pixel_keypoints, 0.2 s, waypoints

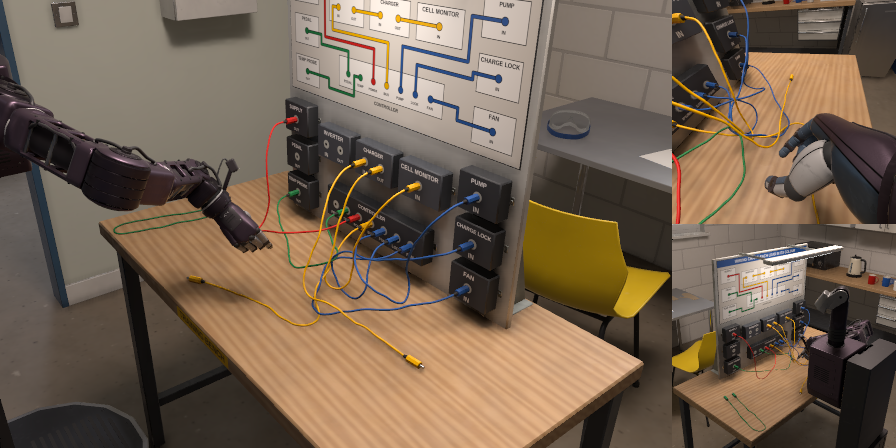R -151 32 1358, 42 42 80, 56 58 -60, 15, tips 12 20 105, 13 59 105, 5 36 62, -9 34 55, -18 33 50. Base. Camera 1568, 0 -89 -45

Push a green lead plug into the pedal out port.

R397485500425516498431529501t501500500i500500500m500500500l501500499 B500503500
